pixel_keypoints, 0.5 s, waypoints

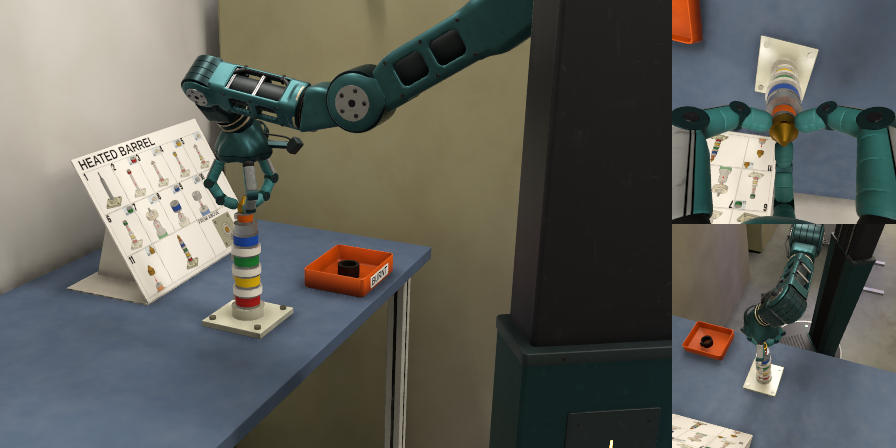R -157 -24 1464, 0 95 32, -68 23 -69, 24, tips 0 -21 136, 17 10 136, -18 10 136. Base. Camera 652, 0 -95 -32

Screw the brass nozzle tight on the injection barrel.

R407378501406473505412485496t500497500i502501500m499501500 B500500500
